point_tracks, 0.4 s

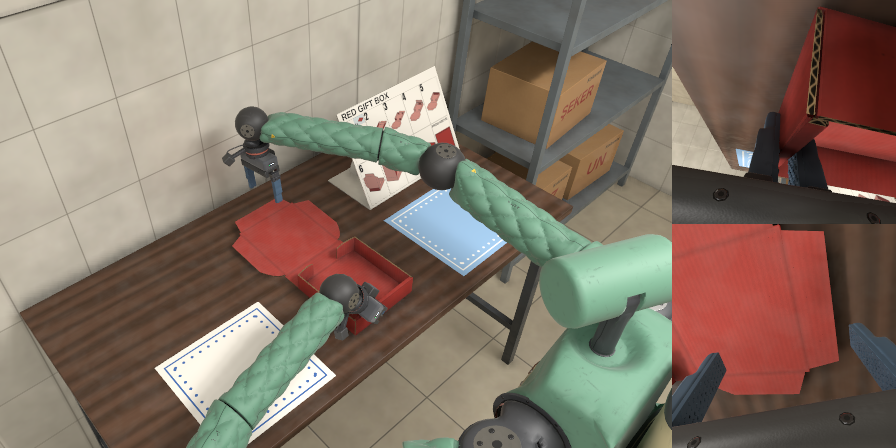R -198 -94 1717, 9 80 59, -69 -38 62, 109. L 105 208 1520, 47 26 84, -69 -48 54, 9. Base. Camera 1214, 0 -74 -68
0: (256.8, 152.1, 1.646)
1: (278.5, 197.6, 1.677)
2: (250.2, 181.6, 1.757)
10: (356.0, 299.2, 1.420)
11: (373.3, 303.7, 1.528)
12: (381.8, 310.2, 1.513)
base: (0.000, 0.000, 0.000)

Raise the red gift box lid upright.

0: (257.0, 172.5, 1.699)
1: (278.3, 216.0, 1.730)
2: (250.9, 199.8, 1.810)
10: (355.8, 300.2, 1.424)
11: (374.1, 305.5, 1.530)
12: (380.0, 310.0, 1.520)
